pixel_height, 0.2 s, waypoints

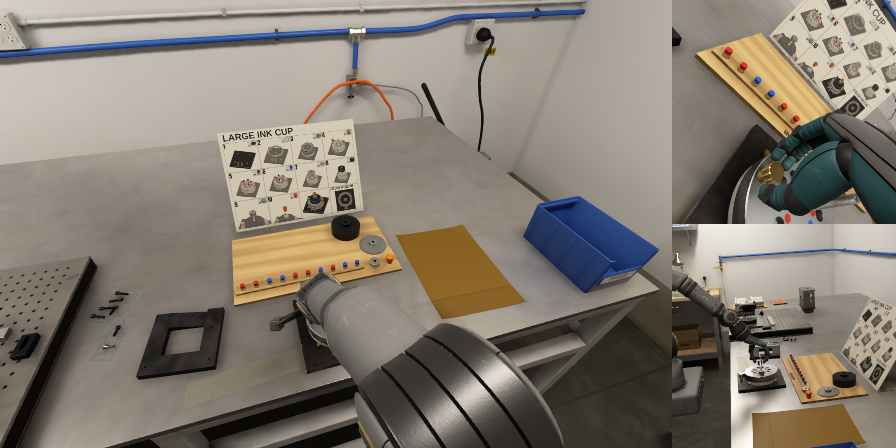R -54 585 394, 0 100 0, -19 0 98, 24, tips 12 21 104, 20 58 105, 5 58 105. Base. Camera 660, 0 65 76, 100 0 0

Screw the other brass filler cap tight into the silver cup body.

R310311074500480500500t500499500i500500500m500500500 B500500500
